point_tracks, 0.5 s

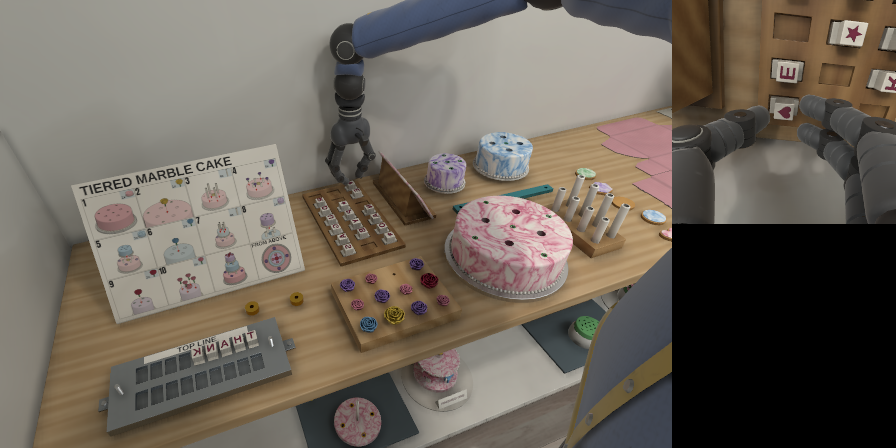R 44 -145 1196, 4 77 64, -92 28 -28, 27, tips 0 -25 177, 15 24 178, -15 24 179. Camera 1563, -3 -77 -64
0: (349.5, 135.1, 1.119)
1: (357.5, 170.8, 1.202)
2: (342.7, 174.7, 1.189)
3: (0.000, -0.025, 0.177)
4: (0.015, 0.024, 0.178)
5: (-0.015, 0.024, 0.179)

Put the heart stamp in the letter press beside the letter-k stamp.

0: (349.2, 141.5, 1.134)
1: (357.1, 176.3, 1.217)
2: (342.5, 180.3, 1.203)
4: (0.015, 0.025, 0.178)
5: (-0.015, 0.025, 0.179)
